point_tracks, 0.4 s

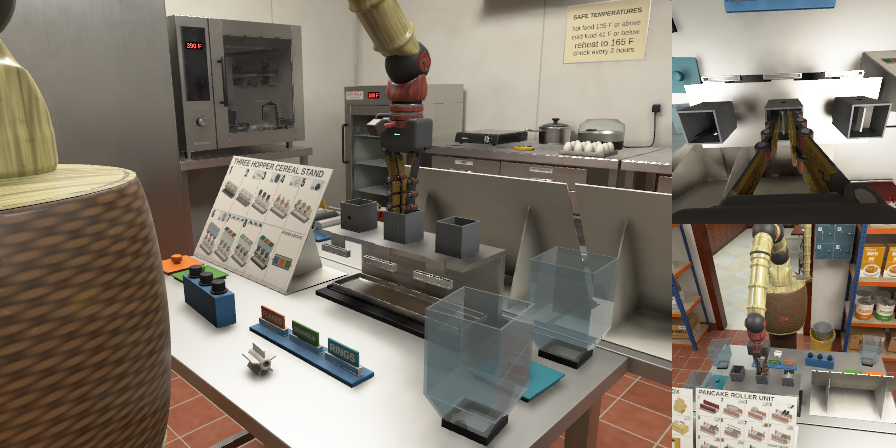R 133 -25 1027, 1 97 24, -68 -17 72, 13. Base. Camera 435, -2 -97 -24
0: (404.5, 148.5, 0.999)
1: (409.6, 211.6, 1.016)
2: (396.6, 209.0, 1.039)
base: (0.000, 0.000, 0.000)

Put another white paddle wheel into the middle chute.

0: (404.8, 139.6, 0.995)
1: (409.9, 203.1, 1.012)
2: (396.8, 200.7, 1.036)
